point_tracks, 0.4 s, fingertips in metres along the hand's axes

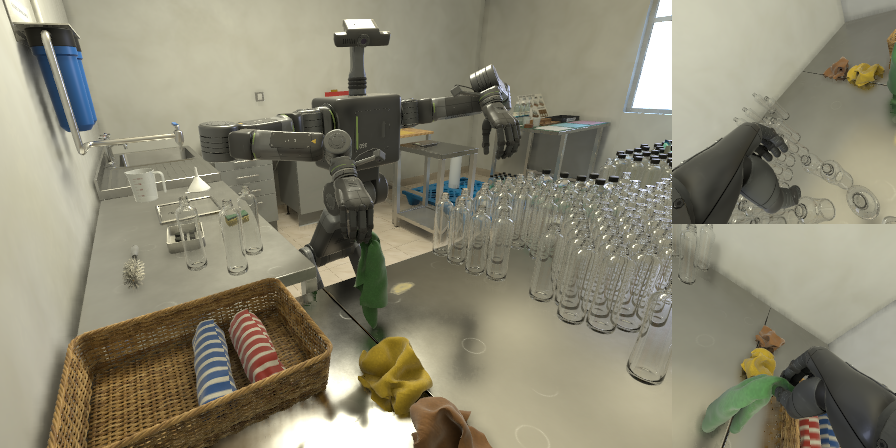R 62 28 836, 7 95 30, 29 27 -92, 0, tips 18 46 122, 19 60 126, 3 57 125, -13 52 121, -28 54 109. L 458 -209 1041, 4 93 38, -21 -36 91, 51, tips 15 -14 124, 21 -80 125, 4 -80 125, -13 -81 122, -27 -83 110. Base. Camera 604, -4 -92 -38
0: (358.9, 184.3, 0.800)
1: (359.8, 233.5, 0.845)
2: (362.8, 236.1, 0.827)
3 thumb: (0.018, 0.046, 0.122)
4 index: (0.019, 0.060, 0.126)
5 middle: (0.003, 0.057, 0.125)
6 ring: (-0.013, 0.052, 0.121)
7 little: (-0.028, 0.054, 0.109)
10: (497.6, 108.3, 0.996)
11: (485.1, 149.3, 1.074)
12: (499.9, 153.6, 1.009)
13 thumb: (0.015, -0.014, 0.124)
14 index: (0.021, -0.080, 0.125)
15 middle: (0.004, -0.080, 0.125)
16 ring: (-0.013, -0.081, 0.122)
17 little: (-0.027, -0.083, 0.110)
base: (0.000, 0.000, 0.000)

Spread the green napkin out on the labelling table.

0: (374.4, 203.2, 0.824)
1: (374.1, 249.6, 0.871)
2: (377.4, 252.6, 0.853)
3 thumb: (0.018, 0.067, 0.110)
4 index: (0.020, 0.040, 0.118)
5 middle: (0.004, 0.049, 0.121)
10: (497.6, 108.5, 0.997)
11: (485.1, 149.4, 1.074)
12: (500.0, 153.8, 1.009)
